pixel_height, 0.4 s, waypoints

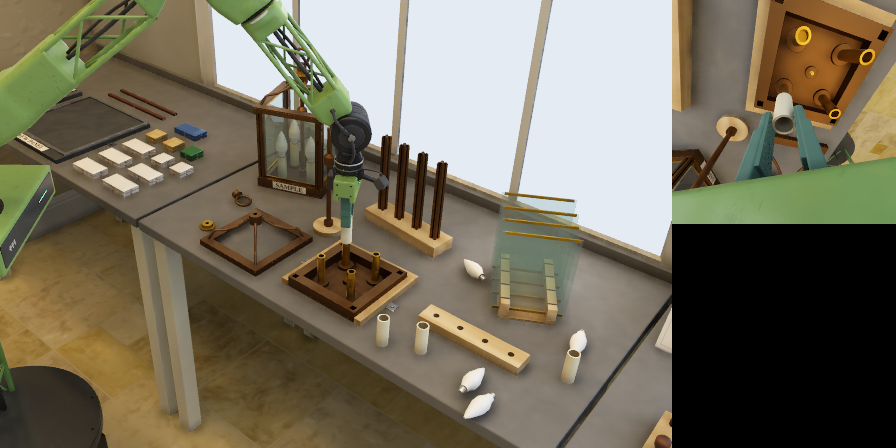R 41 903 1392, 0 100 0, -19 0 -98, 25. Base. Camera 1029, 1 54 84, 100 -2 0

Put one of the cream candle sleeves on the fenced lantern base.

R346237087500500500497 B500500500
